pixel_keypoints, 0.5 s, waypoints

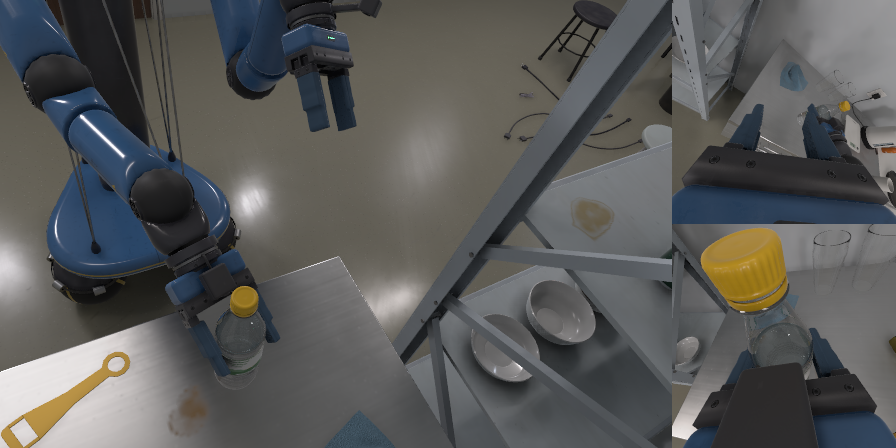R -117 163 648, 47 88 5, -74 42 -52, 67. L -5 -145 699, 21 98 6, -57 17 -80, 56. Camera 763, 20 -60 -77

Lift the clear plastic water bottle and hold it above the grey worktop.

R365553477435651474385702480 L478218500
